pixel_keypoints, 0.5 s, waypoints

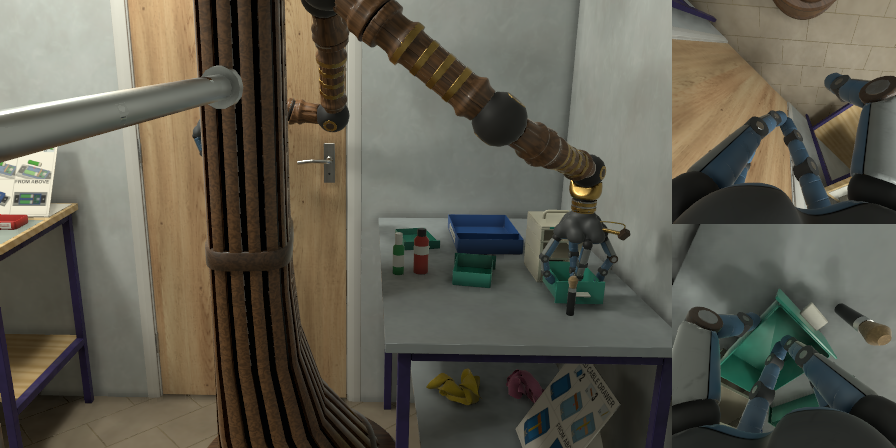R 619 139 1674, 0 96 29, -100 -1 4, 97, tips 0 -57 178, 6 0 182, 0 59 179, -6 0 182. L -410 -190 2194, 1 96 28, -1 28 -96, 150, tips 0 85 178, 8 0 181, 0 -85 179, -4 0 181. Base. Camera 1460, -1 -96 -28

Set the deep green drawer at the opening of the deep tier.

R740511509755577509715576508t500535487i447500454m501449477r553500454 L377362500374423502383408498t500501500i448500453m500500500r551500454 B500500500
